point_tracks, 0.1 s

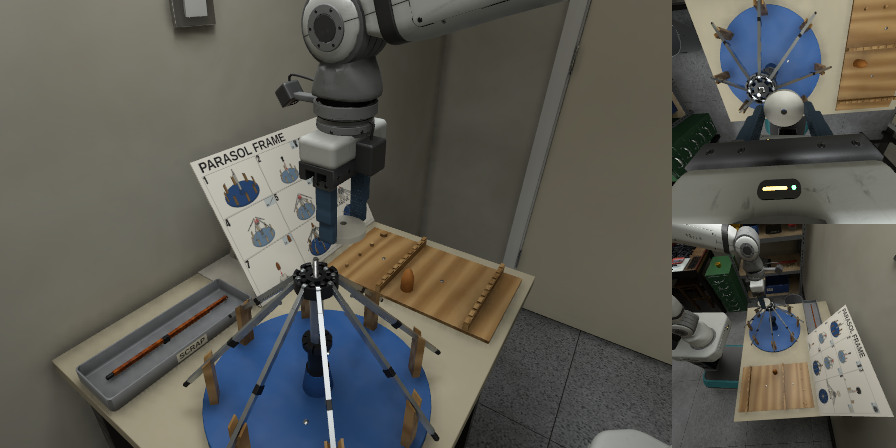R 10 -3 522, 0 86 51, 58 -42 70, 57. Base. Camera 537, 1 -86 -50
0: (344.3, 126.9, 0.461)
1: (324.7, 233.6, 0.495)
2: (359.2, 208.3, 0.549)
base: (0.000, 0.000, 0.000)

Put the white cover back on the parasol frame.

0: (319.7, 133.1, 0.445)
1: (304.0, 240.9, 0.483)
2: (336.3, 218.1, 0.529)
